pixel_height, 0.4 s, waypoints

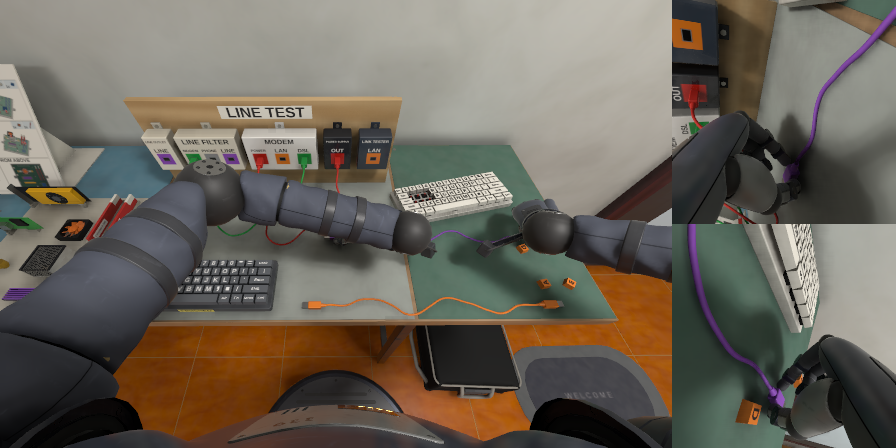R 466 522 354, 64 76 0, 0 0 100, 7, tips 15 31 124, 15 62 126, 7 43 74, -10 41 66, -21 39 60. L 5 522 350, -64 76 -1, 0 0 -100, 7, tips 14 -31 125, 15 -63 125, 7 -44 74, -10 -41 66, -22 -39 60. Base. Head 0 54. Camera 535, 0 81 59, 100 0 0

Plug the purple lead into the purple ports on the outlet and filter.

R532233012500500500493t501506500i501491500m500500499r500500500l500500500 L337234012500500500493t501493500i501508501m500500500r500500500l500500500 B500500500
